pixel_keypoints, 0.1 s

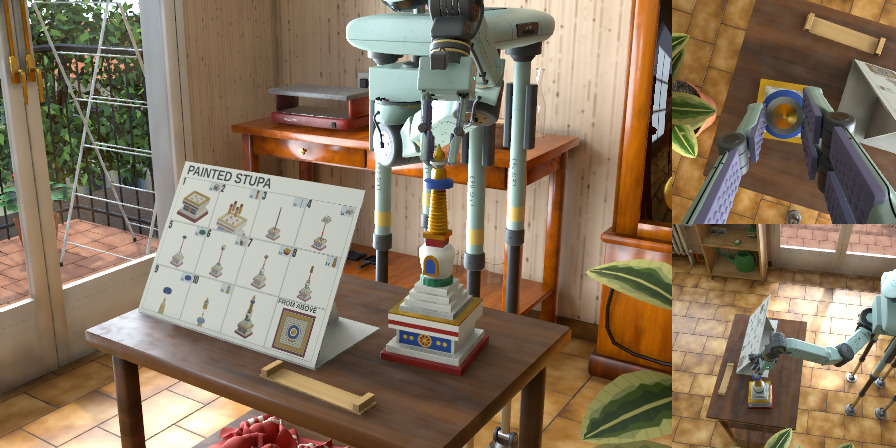R 163 -112 1275, -11 99 -10, -94 -7 32, 27. Base. Camera 606, -2 -96 -29

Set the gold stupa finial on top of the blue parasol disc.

R609281500630394495576390505 B500500500
